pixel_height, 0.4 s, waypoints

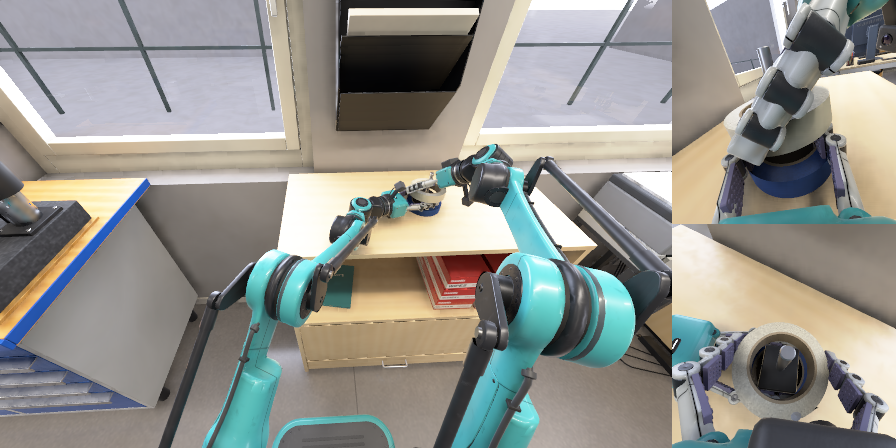R 289 491 699, -30 71 63, 92 5 39, 108. L 304 519 684, 91 8 40, 40 0 -92, 60. Camera 967, 0 69 73, 100 0 0

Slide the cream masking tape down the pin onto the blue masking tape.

R422187473499478499491 L425196442500505500490
